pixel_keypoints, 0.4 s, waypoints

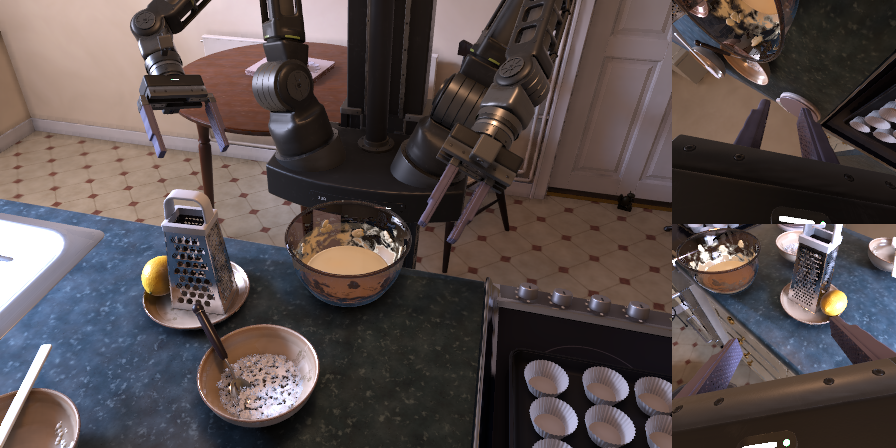R -262 -142 1011, 37 89 -25, -80 17 -58, 110. L 150 3 789, -51 83 -21, 86 51 -9, 36. Camera 1551, 0 -81 -59

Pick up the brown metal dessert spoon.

R338302500 L604399494582514494556485466
